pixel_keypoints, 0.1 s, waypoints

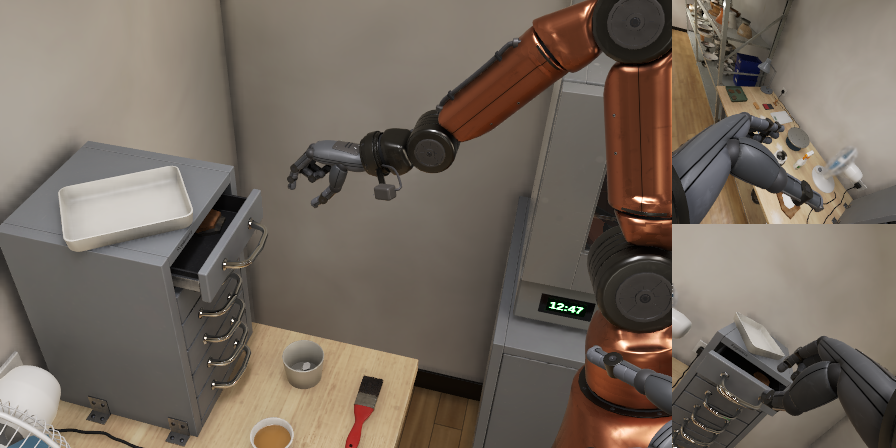R -47 -48 1095, -50 67 55, -79 -61 1, 18, tips 12 18 105, 13 61 106, 5 37 63, -9 34 55. L 178 138 538, -72 -8 69, 52 -71 46, 81, tips 13 10 103, 18 -89 104, 3 -89 105, -11 -90 102. Camera 817, -1 -78 -63

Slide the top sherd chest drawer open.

R478414543453499550435481548t500500500i499500499m500500500r500500499 L889847500
